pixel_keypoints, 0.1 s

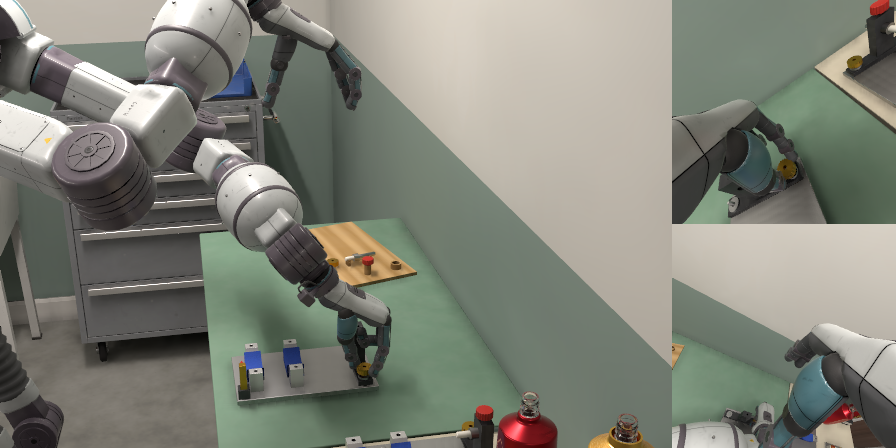R -46 -220 1549, 1 93 37, 100 -2 3, 119, tips 21 -14 152, 30 130 154, 6 130 155. L 52 255 1629, 1 92 38, -98 8 -16, 0, tips 6 -44 153, 38 -72 156, 9 -56 87. Camera 892, -2 -93 -37

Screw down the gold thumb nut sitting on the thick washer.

R471208500 L527619500521706500534704501t495502500i504499500m500500500
